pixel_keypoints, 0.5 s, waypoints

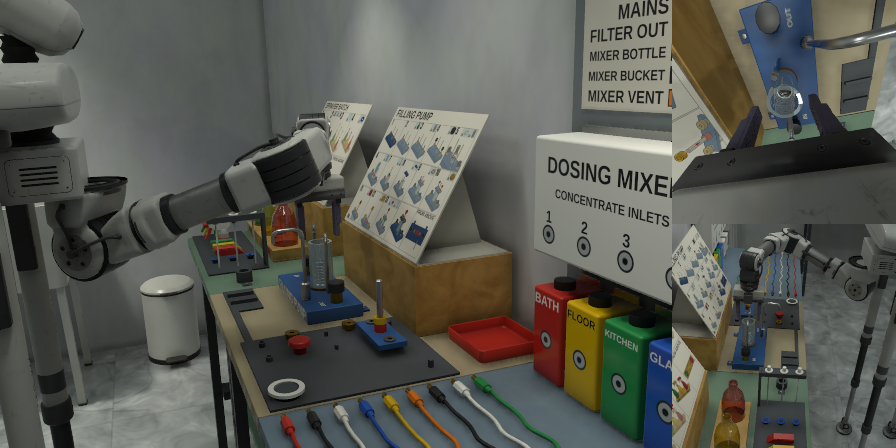R -36 17 1406, 5 97 23, -95 12 -28, 66. Base. Camera 485, -5 -97 -23

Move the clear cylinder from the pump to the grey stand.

R480452505500528505466535506
